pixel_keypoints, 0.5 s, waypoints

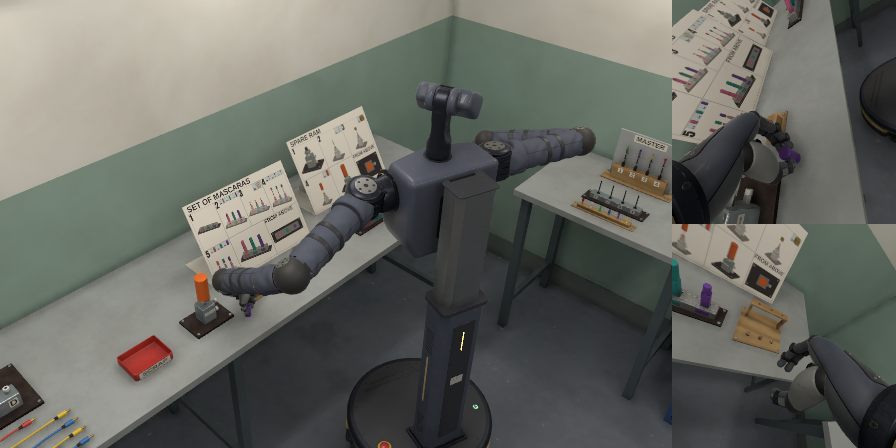R 452 -179 2487, 1 81 59, -45 -53 72, 34, tips 15 23 124, 23 71 126, 6 71 125, -10 40 66, -21 39 60. L -279 262 2116, 0 81 59, -24 57 -78, 13, tips 15 -32 124, 24 -59 125, 6 -60 125, -10 -40 64, -21 -39 58. Base. Camera 1494, 0 -81 -59

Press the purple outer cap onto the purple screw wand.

R624384500t500500500i500500500m500500500r500500500l500500500 L417548498419595500421589496t503479492i498511496m499508496r500500494l501499496 B500500500
